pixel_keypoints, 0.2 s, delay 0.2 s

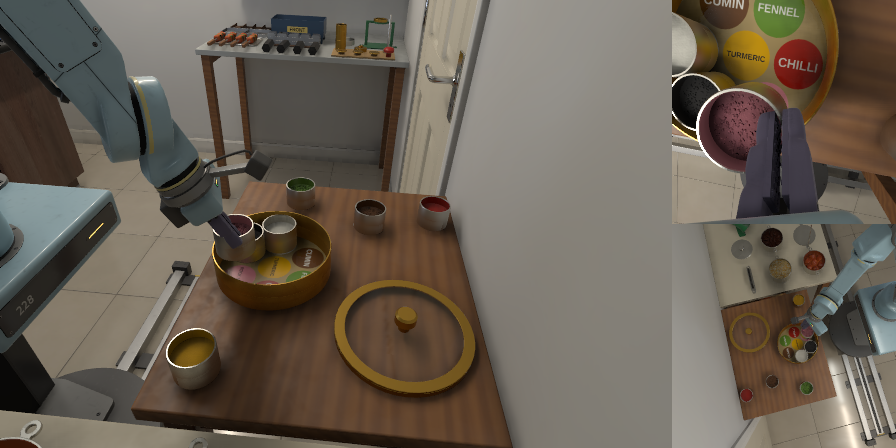R -142 17 550, 39 67 63, 27 57 -78, 3. Base. Camera 450, 4 -81 -59

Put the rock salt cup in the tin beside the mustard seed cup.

R341430520396521511397533517 B500500500
